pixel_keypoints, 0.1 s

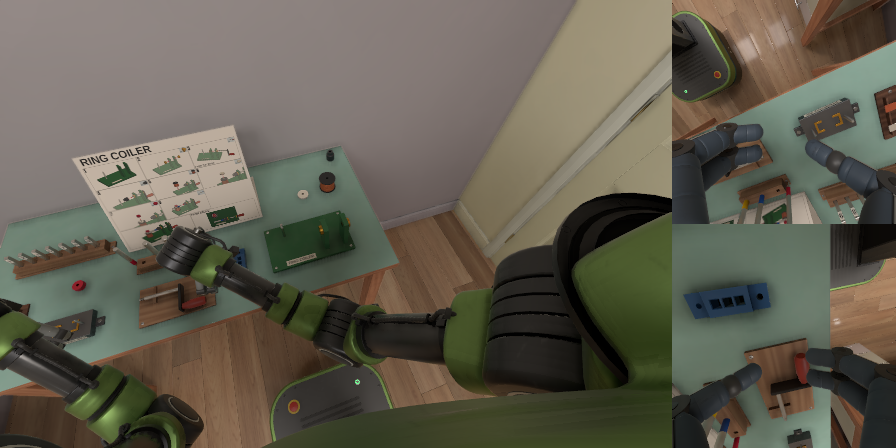R -329 141 754, -11 65 76, 23 76 -61, 42, tips 0 -30 129, 12 29 130, -12 29 130. L -604 241 600, 0 54 84, -98 -17 11, 40, tips 0 29 129, 12 -28 131, -12 -28 131. Base. Camera 792, 0 -54 -84

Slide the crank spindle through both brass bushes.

R333576471354586486355624486t500500499i500500500m500500500 L158648500203664500226672501t500500500i500500500m500500500 B500500500
